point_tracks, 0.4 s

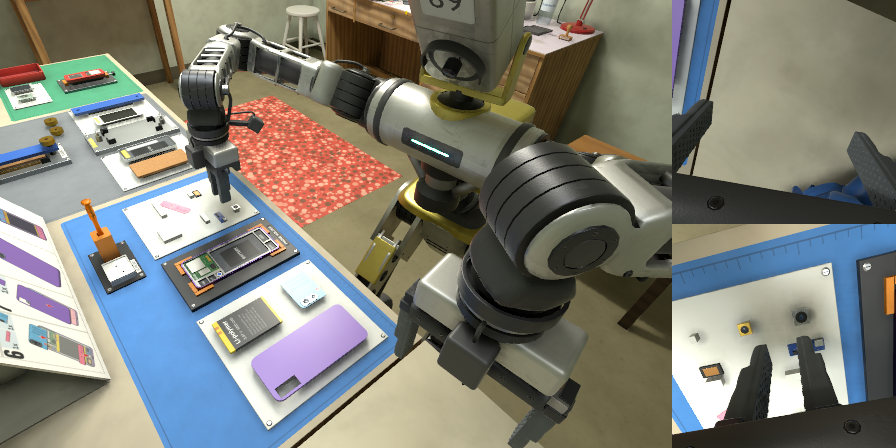R -228 -63 779, -4 75 66, 64 53 -56, 22. L 113 148 361, -4 75 66, 73 48 -49, 110. Base. Camera 523, 4 -75 -66
0: (209.9, 137.1, 0.700)
1: (215.1, 186.3, 0.790)
2: (225.1, 196.5, 0.767)
10: (499.0, 304.9, 0.281)
11: (526.3, 436.8, 0.329)
12: (400.2, 340.2, 0.393)
base: (0.000, 0.000, 0.000)

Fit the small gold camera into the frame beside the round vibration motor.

0: (211.0, 128.3, 0.725)
1: (216.0, 176.6, 0.817)
2: (225.8, 186.3, 0.793)
10: (498.9, 305.3, 0.281)
11: (526.2, 437.1, 0.329)
12: (400.2, 340.7, 0.393)
